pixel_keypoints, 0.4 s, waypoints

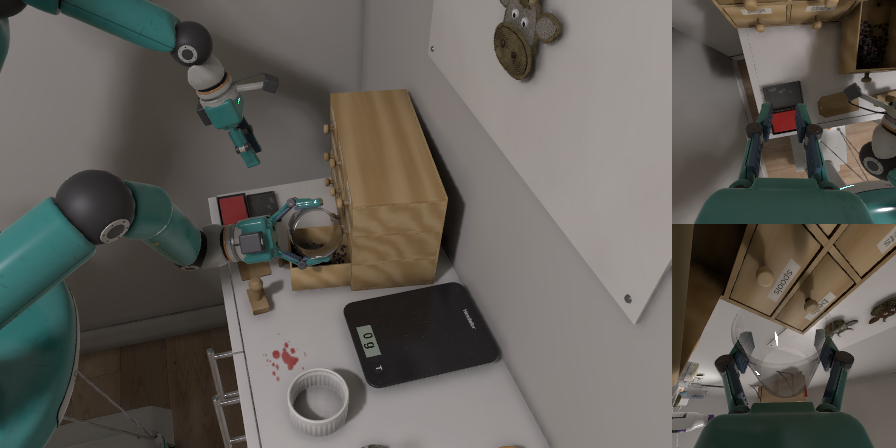R -23 9 986, 97 -14 -19, -17 -98 -11, 77. L -158 -134 1135, 34 68 65, 3 69 -73, 30. Camera 828, 0 -73 -69

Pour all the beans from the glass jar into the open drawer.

R409534449486565455477487437 L386315499415404500417380500
